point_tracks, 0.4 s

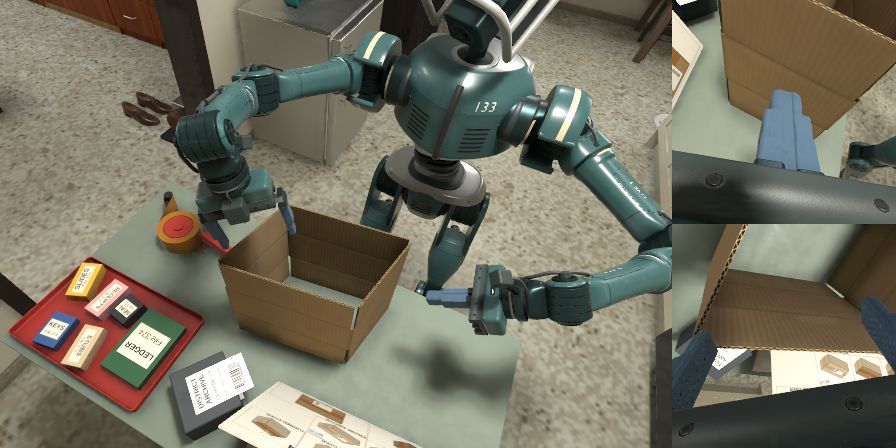R -136 17 684, 18 64 74, 98 -21 -5, 110. L 177 133 714, -83 9 55, 32 -73 60, 0. Base. Camera 893, 6 -62 -79
0: (230.1, 183.0, 0.595)
1: (220.4, 240.6, 0.688)
2: (292.7, 224.9, 0.681)
10: (504.0, 298.0, 0.647)
11: (434.2, 292.3, 0.720)
12: (432.2, 301.7, 0.708)
base: (0.000, 0.000, 0.000)

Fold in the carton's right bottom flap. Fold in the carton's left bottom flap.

0: (218.8, 179.3, 0.627)
1: (218.8, 228.1, 0.734)
2: (280.1, 231.9, 0.686)
10: (466.8, 295.9, 0.645)
11: (400.5, 290.4, 0.717)
12: (398.0, 300.0, 0.705)
